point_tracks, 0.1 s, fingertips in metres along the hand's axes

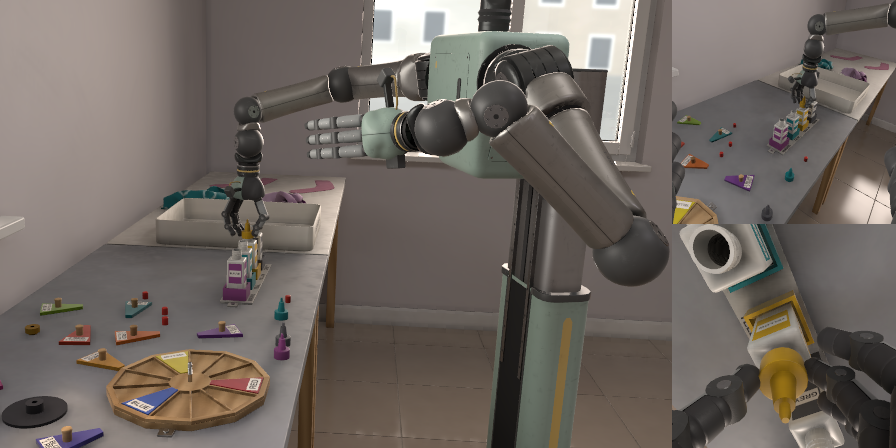R -237 15 1860, -5 97 23, -93 -13 36, 26, tips 0 -23 145, 23 29 146, 0 20 151, -23 29 146. L 29 -144 1155, -50 -6 86, 86 -12 49, 126, tips 0 76 145, 23 -74 147, 0 -74 147, -23 -74 147. Base. Camera 585, 4 -97 -23
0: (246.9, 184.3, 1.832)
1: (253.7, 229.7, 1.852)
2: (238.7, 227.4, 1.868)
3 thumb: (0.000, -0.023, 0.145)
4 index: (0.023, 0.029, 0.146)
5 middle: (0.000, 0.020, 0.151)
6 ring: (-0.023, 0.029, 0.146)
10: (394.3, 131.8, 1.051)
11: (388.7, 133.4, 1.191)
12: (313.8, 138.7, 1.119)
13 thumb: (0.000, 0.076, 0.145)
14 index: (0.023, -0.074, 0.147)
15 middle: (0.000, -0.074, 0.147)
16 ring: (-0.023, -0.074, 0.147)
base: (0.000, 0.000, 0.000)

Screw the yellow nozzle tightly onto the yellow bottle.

0: (246.9, 185.0, 1.833)
1: (251.6, 230.0, 1.855)
2: (241.1, 228.5, 1.866)
3 thumb: (0.000, -0.024, 0.145)
5 middle: (0.000, 0.010, 0.149)
10: (394.0, 132.1, 1.052)
11: (388.5, 133.6, 1.191)
12: (313.5, 138.8, 1.119)
